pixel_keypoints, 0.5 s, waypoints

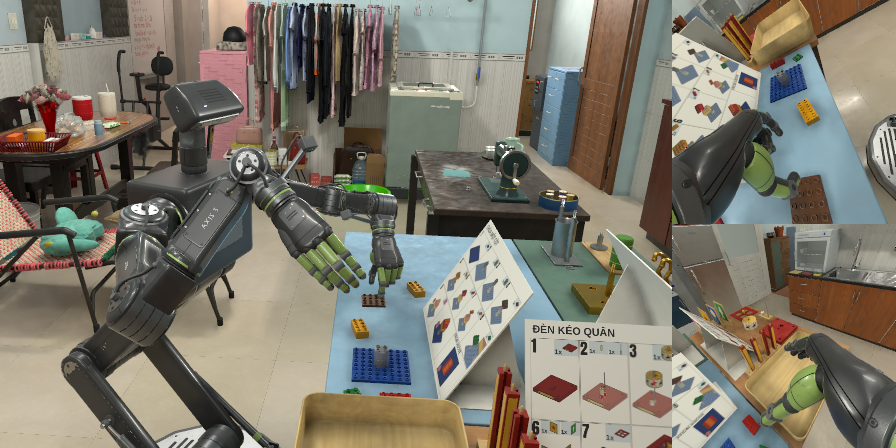R 16 63 987, 60 67 44, 30 32 -90, 96, tips 15 -12 123, 21 106 124, 4 106 125, -13 107 122, -28 104 102. L 104 169 1542, -14 94 31, -22 -34 91, 41, tips 15 -8 118, 15 -85 119, 6 -43 74, -10 -41 66, -21 -39 60. Base. Camera 739, 3 -94 -33

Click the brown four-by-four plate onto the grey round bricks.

R464483500t500500500 L539525535536578538538594534t500501501m500500500r500500499l500500500 B500500500
